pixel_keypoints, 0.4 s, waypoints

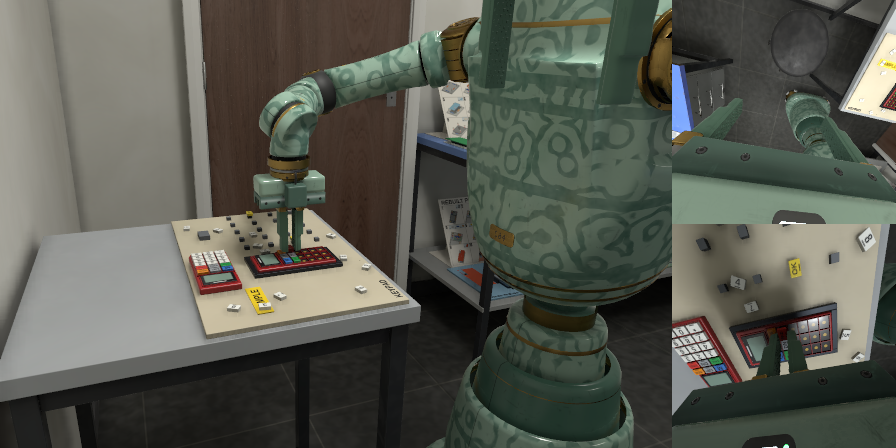R -79 33 913, -2 94 33, 93 -11 35, 11. L 151 -105 380, -2 94 33, -38 -31 87, 110. Base. Camera 372, 2 -95 -33

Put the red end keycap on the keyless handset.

R453429501441533498466528504 L735082501 B500500500
